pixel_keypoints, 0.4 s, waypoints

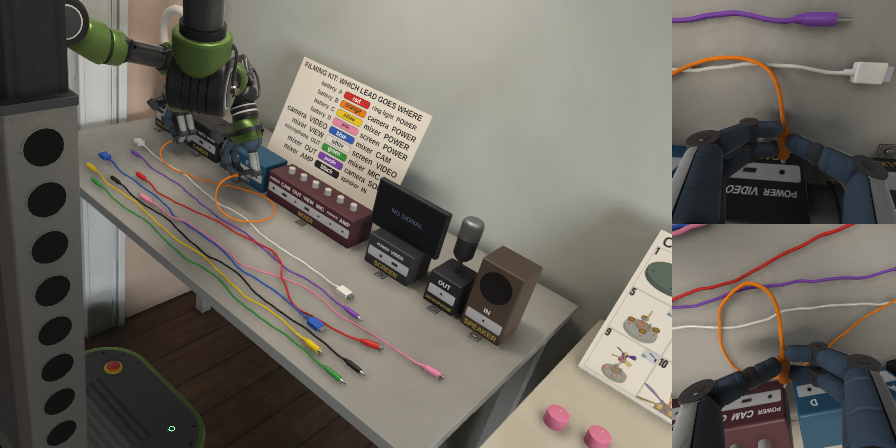R -227 -110 1436, -22 82 53, -67 -53 53, 4, tips 0 -11 127, 12 9 130, -12 10 130. L -420 -220 1630, -12 87 48, -69 -42 59, 3, tips 0 10 127, 12 -10 130, -12 -11 131. Base. Camera 742, 18 -85 -50

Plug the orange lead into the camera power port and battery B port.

R403354509398424510394420506t500510494i500490494m500490494 L342310502341374501345377503t500492496i500508495m500509495 B500500500
